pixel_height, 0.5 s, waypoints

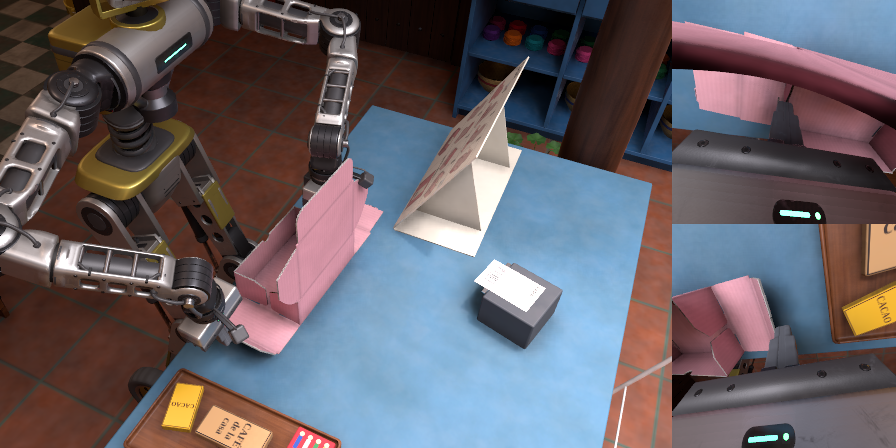R -188 955 674, 11 98 19, -49 22 -84, 0. L -9 952 981, 0 100 0, -49 0 -87, 0. Base. Camera 1023, 1 70 71, 100 -1 0

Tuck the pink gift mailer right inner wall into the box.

R240320078514507467554 L325220065500500501501 B500500500
